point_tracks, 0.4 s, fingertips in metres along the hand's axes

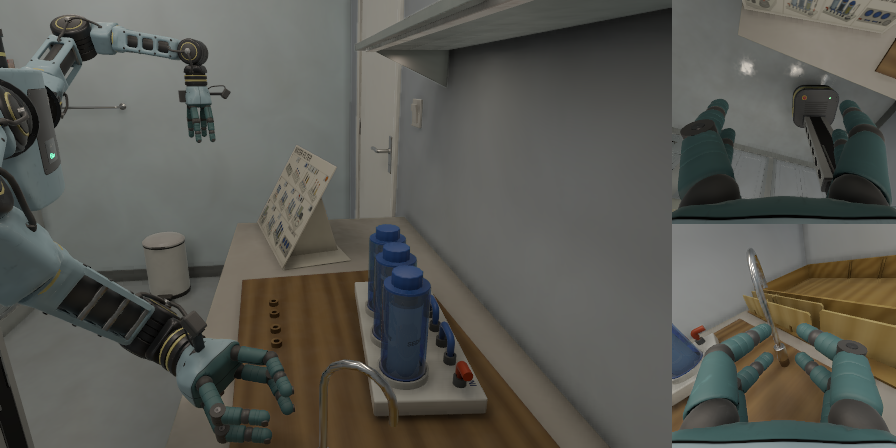R -75 218 504, 84 33 -43, -54 47 -70, 25, tips 18 -20 132, 19 21 131, -19 21 131, -19 -20 132. L -385 -254 1229, 0 95 31, 44 28 -85, 112, tips 19 66 131, 19 -66 131, -19 -66 131, -19 66 131. Base. Camera 470, 0 -95 -32
0: (198.8, 361.2, 0.555)
1: (283.0, 394.5, 0.520)
2: (258.2, 424.3, 0.488)
3 thumb: (0.018, -0.020, 0.132)
4 index: (0.019, 0.021, 0.131)
5 middle: (-0.019, 0.021, 0.131)
6 ring: (-0.019, -0.020, 0.132)
10: (196.1, 90.2, 1.191)
11: (204.7, 136.6, 1.173)
12: (196.7, 131.8, 1.285)
13 thumb: (0.019, 0.066, 0.131)
14 index: (0.019, -0.066, 0.131)
15 middle: (-0.019, -0.066, 0.131)
16 ring: (-0.019, 0.066, 0.131)
base: (0.000, 0.000, 0.000)

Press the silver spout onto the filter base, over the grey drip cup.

0: (196.6, 397.8, 0.546)
1: (290.6, 407.0, 0.530)
2: (274.3, 434.1, 0.489)
6 ring: (-0.019, -0.021, 0.131)
10: (196.0, 90.3, 1.191)
11: (204.6, 136.6, 1.173)
12: (196.6, 131.8, 1.285)
